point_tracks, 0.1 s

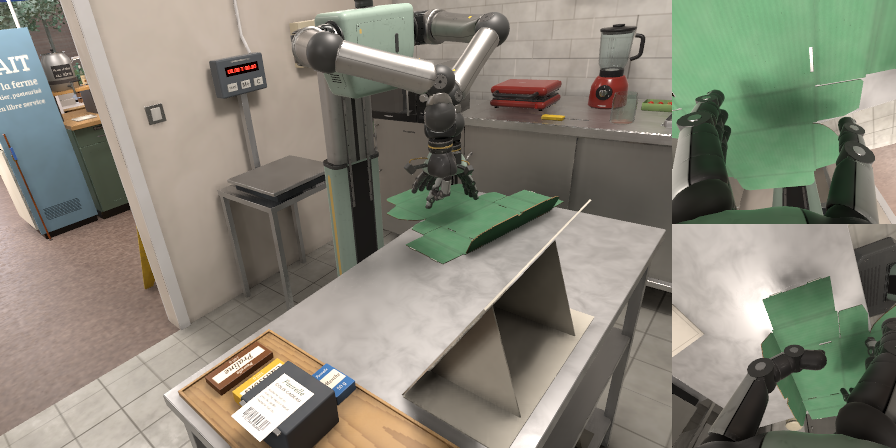R 276 -53 1181, 11 89 43, -34 -37 86, 55, tips 0 30 116, 23 102 129, 0 102 129, -23 99 130. L 355 -81 1390, 11 89 45, -94 25 -25, 126, tips 0 76 145, 23 -74 147, 0 -74 147, -23 -74 147. Base. Camera 1516, -11 -89 -44
0: (439.6, 159.3, 1.129)
1: (448.1, 207.9, 1.149)
2: (432.7, 198.3, 1.213)
3: (0.000, 0.030, 0.116)
4: (0.023, 0.102, 0.129)
5: (0.000, 0.102, 0.129)
6: (-0.023, 0.099, 0.130)
10: (449.8, 160.0, 1.336)
11: (428.9, 202.4, 1.372)
12: (470.2, 191.5, 1.408)
13: (0.000, 0.076, 0.145)
14: (0.023, -0.074, 0.147)
15: (0.000, -0.074, 0.147)
16: (-0.023, -0.074, 0.147)
base: (0.000, 0.000, 0.000)

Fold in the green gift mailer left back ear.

0: (436.2, 160.2, 1.138)
1: (444.2, 207.3, 1.164)
2: (430.1, 199.8, 1.217)
3: (0.000, 0.013, 0.132)
4: (0.023, 0.064, 0.146)
5: (0.000, 0.065, 0.146)
6: (-0.023, 0.057, 0.146)
10: (453.0, 160.9, 1.335)
11: (431.7, 203.2, 1.371)
12: (472.5, 192.2, 1.410)
16: (-0.023, -0.073, 0.147)
